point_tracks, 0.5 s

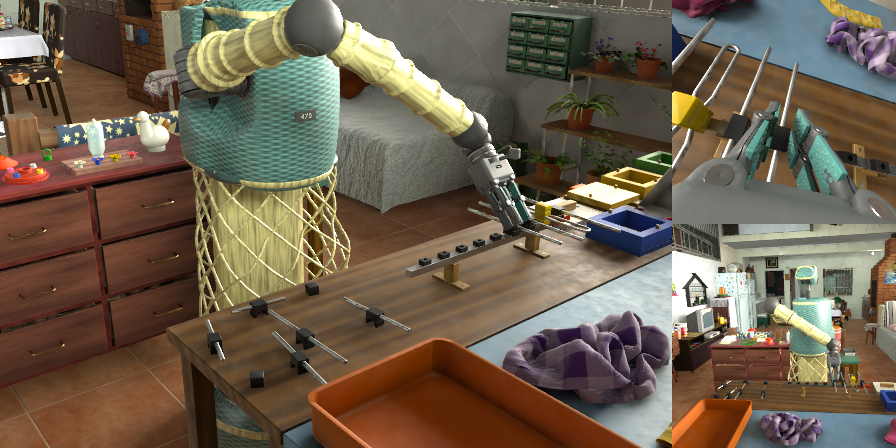R 403 -15 1653, 41 88 -22, -79 23 -57, 21. Base. Camera 706, 0 -93 -37
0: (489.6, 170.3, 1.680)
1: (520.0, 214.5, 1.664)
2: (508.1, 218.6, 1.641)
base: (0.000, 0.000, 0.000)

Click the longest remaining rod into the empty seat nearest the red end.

0: (489.7, 170.0, 1.679)
1: (523.1, 213.2, 1.670)
2: (505.0, 219.3, 1.635)
